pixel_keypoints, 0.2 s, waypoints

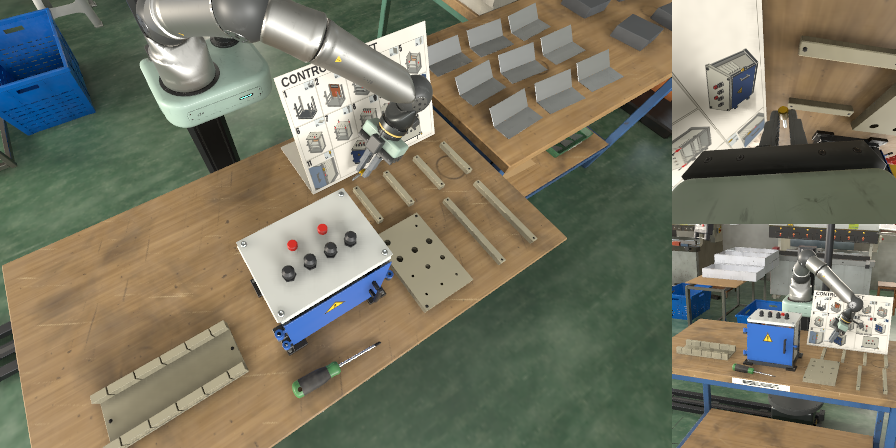R 72 -140 856, -42 61 68, 66 71 -23, 13. Base. Camera 750, 2 -47 -88

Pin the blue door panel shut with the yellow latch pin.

R554359479529412480533420482
